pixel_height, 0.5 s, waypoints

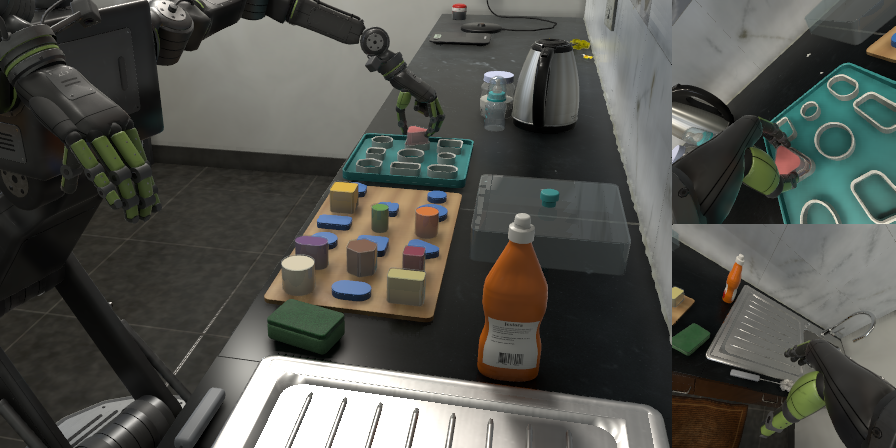R -247 311 736, 0 100 0, 87 0 -50, 96, tips 15 -12 123, 21 106 124, 4 106 125, -13 107 122, -28 104 102. L 179 552 1652, 0 100 0, -96 0 26, 39, tips 15 -20 124, 23 -71 125, 6 -77 125, -10 -43 56, -22 -42 51. Base. Camera 602, -1 43 90, 100 1 0

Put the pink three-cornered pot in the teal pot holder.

R108192290500500500500t500500500 L418129051500500500486t499480495i499507499m500513496r500501500l500500500 B501499499
